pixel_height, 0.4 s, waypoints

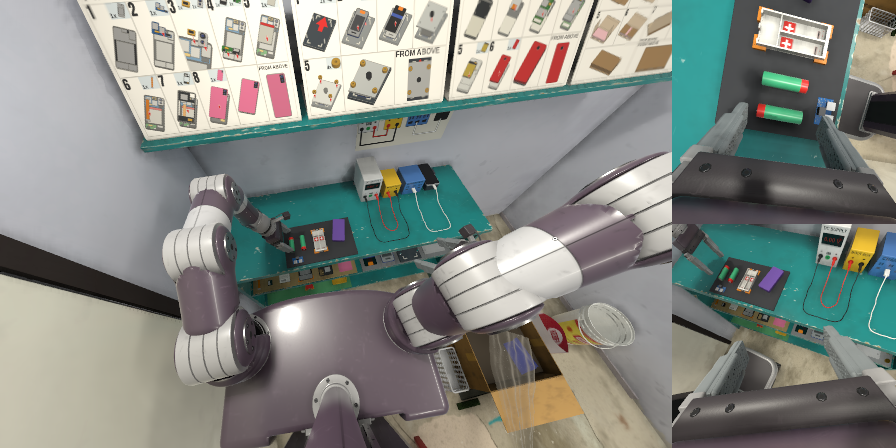R 278 606 267, -43 73 53, 76 -3 65, 94. L -206 855 438, 40 91 8, 23 -1 -97, 86. Base. Camera 932, 0 86 52, 100 0 0

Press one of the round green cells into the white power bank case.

R430252326500500500500 L287239067500502503500 B500500500
